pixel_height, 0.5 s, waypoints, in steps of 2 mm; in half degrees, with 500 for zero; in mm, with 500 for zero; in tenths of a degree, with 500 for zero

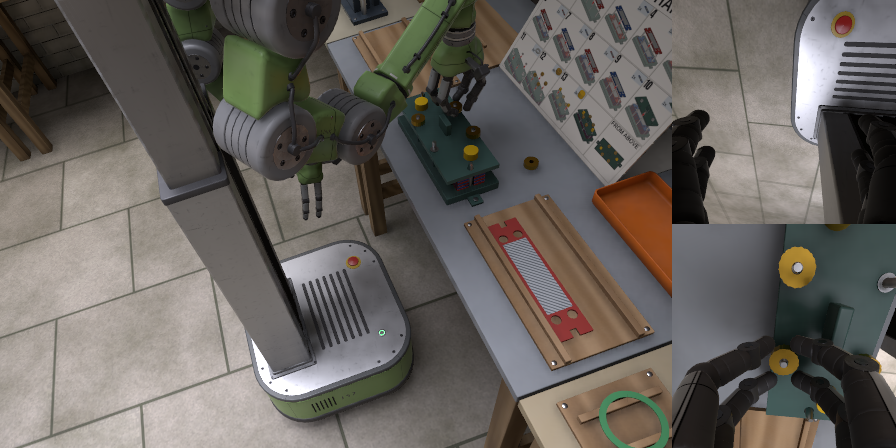R 133 712 830, 0 100 0, -90 0 -43, 12, tips 19 -15 147, 18 13 146, -18 14 147, -18 -15 147. L -251 1076 953, -27 96 5, 28 12 -95, 126, tips 18 74 147, 18 -74 147, -18 -74 147, -18 74 147. Base. Camera 1601, -12 78 61, 99 15 0

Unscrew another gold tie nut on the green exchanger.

R454102444500634500501t500500500i500501501m500501500r500500500 L304192263 B500500500
